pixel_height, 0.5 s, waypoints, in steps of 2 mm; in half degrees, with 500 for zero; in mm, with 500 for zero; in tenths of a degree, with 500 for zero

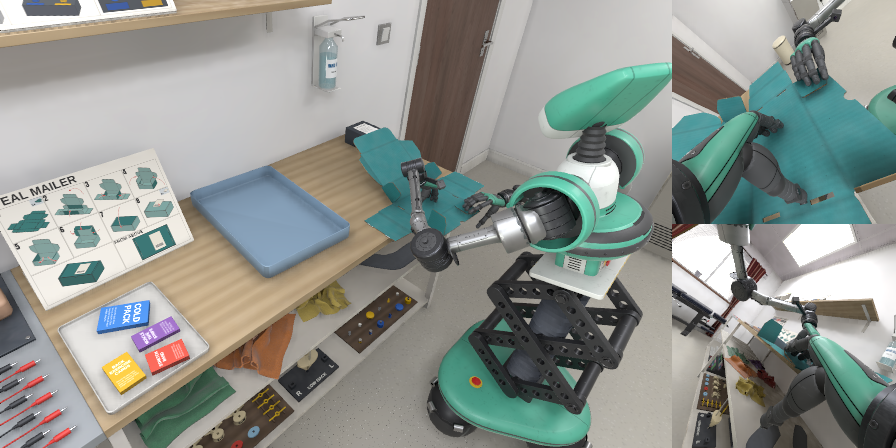R 561 895 1243, -70 62 -35, -55 -79 -28, 96, tips 16 -12 123, 21 106 124, 4 107 124, -13 107 122, -28 104 102. L 369 848 1242, 2 100 2, -69 3 -72, 96, tips 15 12 123, 21 -106 124, 4 -107 125, -13 -107 122, -28 -104 102. Base. Camera 1643, 3 61 79, 100 -5 0

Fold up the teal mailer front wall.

R464206398500500499500t500500500i499499500m500499501r500500500l500500500 L424208391497499500492t501498500i500502500m499502501r500504500l500503501
